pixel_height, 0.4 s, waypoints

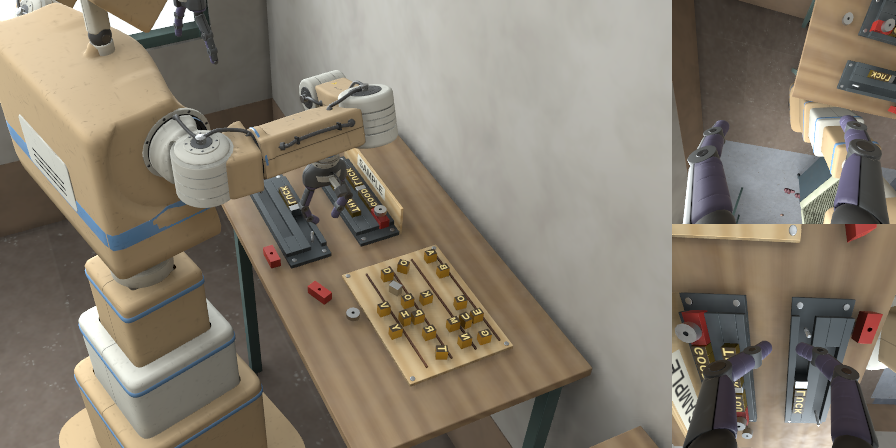R -24 1178 1304, 0 100 0, -92 0 -40, 27, tips 0 -22 146, 0 22 146. L -312 963 1632, 0 100 0, 63 0 -78, 126, tips 0 75 146, 0 -74 147. Base. Camera 1239, 0 68 73, 100 0 0

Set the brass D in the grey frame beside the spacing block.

R378253056499500500499t500500500i500500500 L195043276500500500500 B500500500
